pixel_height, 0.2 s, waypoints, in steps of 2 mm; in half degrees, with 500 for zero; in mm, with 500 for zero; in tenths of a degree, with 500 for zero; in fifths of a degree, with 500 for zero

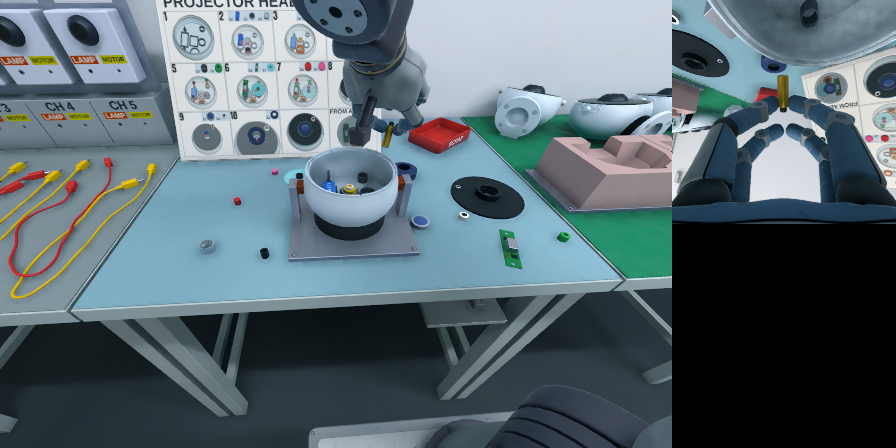R 89 163 423, 31 68 66, -91 1 42, 8, tips 19 -12 147, 18 12 147, -18 9 145, -18 -8 146. Base. Head -4 43. Camera 1071, 0 68 73, 100 0 0

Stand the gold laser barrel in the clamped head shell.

R381114452517500493492t500503499i500495498m500500500r500500500 B500500500 E499500
